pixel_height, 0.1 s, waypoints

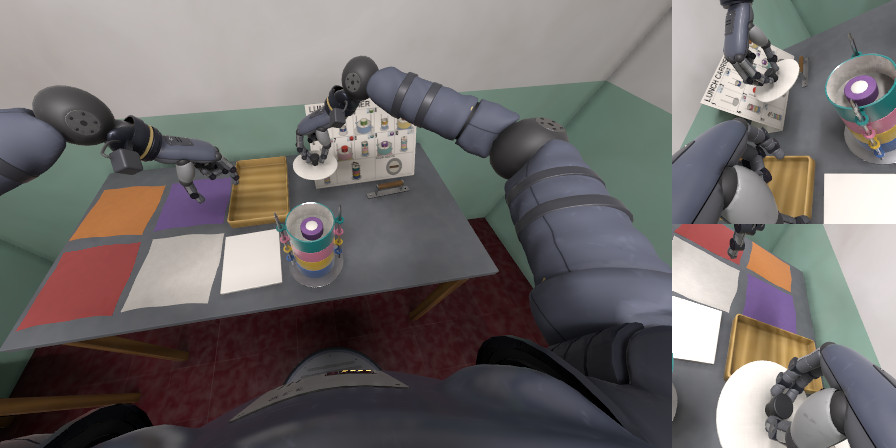R -57 384 493, 0 100 1, -96 0 27, 18, tips 15 29 124, 24 62 125, 6 63 125, -10 43 56, -22 42 51. L -262 357 353, 1 100 0, -75 0 -66, 44, tips 15 -6 125, 15 -87 125, 6 -44 74, -10 -40 66, -21 -39 60. Base. Head -9 54. Camera 658, 0 81 58, 100 0 0

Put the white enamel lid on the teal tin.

R308171309499536500485t501514496i499494498m500492497r500500500l500500500 L217187300500499500501t499499500i500501500m500500500r500500499l500499499 B500500501 E500499
